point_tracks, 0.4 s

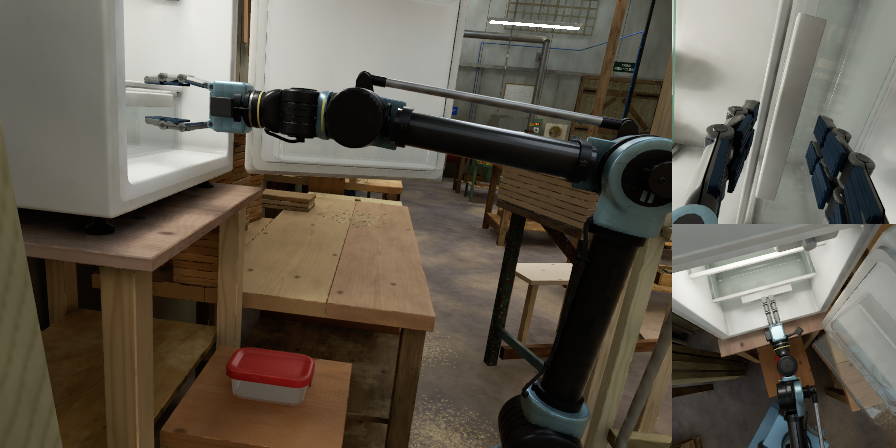R -309 -218 806, -99 -10 7, -8 96 25, 55. Camera 1371, 9 -96 -25
0: (226.9, 105.9, 0.798)
1: (160.6, 78.0, 0.797)
2: (161.2, 121.7, 0.816)

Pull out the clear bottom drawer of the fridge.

0: (215.5, 104.4, 0.799)
1: (149.2, 76.8, 0.798)
2: (150.1, 120.1, 0.817)
